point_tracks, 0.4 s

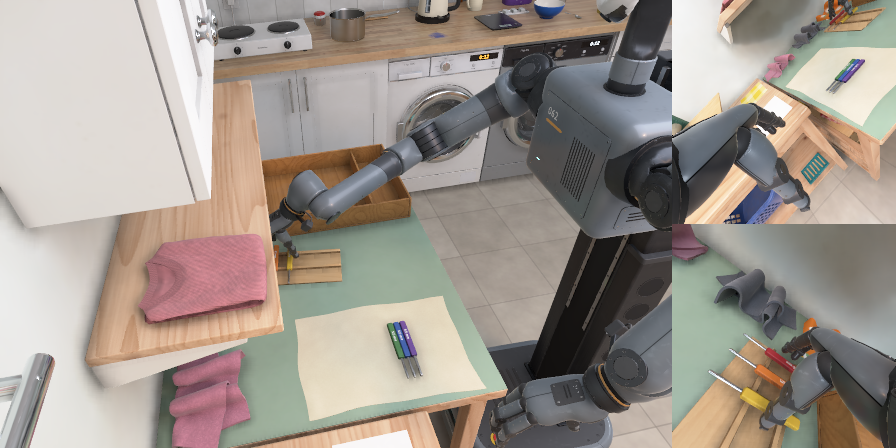R -162 81 1228, 4 77 64, -100 6 0, 94, tips 17 -9 123, 29 102 125, 6 102 125, -13 40 67. L 317 316 749, 5 76 65, 100 2 -9, 96, tips 17 13 122, 29 -106 123, 6 -107 125, -18 -107 121. Base. Camera 1699, -5 -77 -64
0: (266.6, 218.5, 1.151)
1: (294.8, 252.8, 1.228)
2: (251.1, 255.3, 1.228)
3: (0.017, -0.009, 0.123)
4: (0.029, 0.102, 0.125)
5: (0.006, 0.102, 0.125)
6: (-0.013, 0.040, 0.067)
10: (553.1, 380.4, 0.672)
11: (571.9, 423.4, 0.744)
12: (496.7, 419.6, 0.754)
13: (0.017, 0.013, 0.122)
14: (0.029, -0.106, 0.123)
15: (0.006, -0.107, 0.125)
16: (-0.018, -0.107, 0.121)
base: (0.000, 0.000, 0.000)

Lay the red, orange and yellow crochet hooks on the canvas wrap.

0: (266.9, 221.2, 1.155)
1: (295.0, 254.9, 1.233)
2: (251.6, 257.4, 1.233)
3: (0.017, -0.008, 0.124)
4: (0.028, 0.102, 0.125)
6: (-0.013, 0.040, 0.066)
